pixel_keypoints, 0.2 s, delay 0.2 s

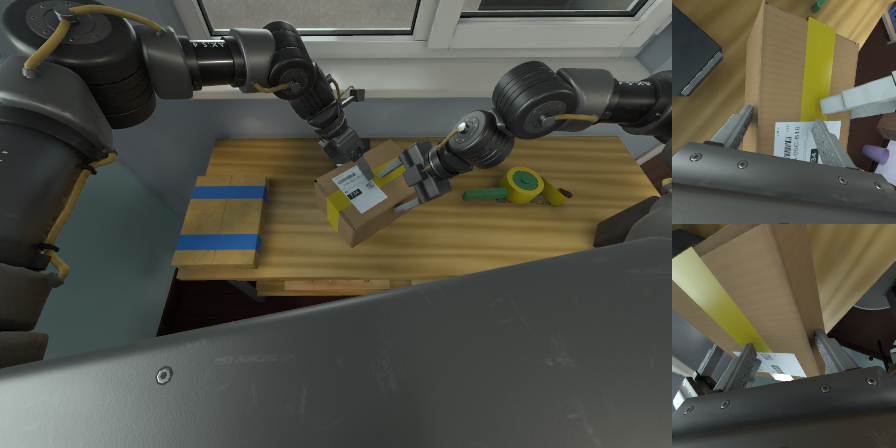R 129 -76 582, -50 28 82, 41 91 -7, 77. L 57 -138 613, 50 50 71, 41 58 -70, 78. Base. Camera 692, 0 -46 -89

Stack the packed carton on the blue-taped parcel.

R548399517501419497524467509 L445373476491432492470412481 B500500500
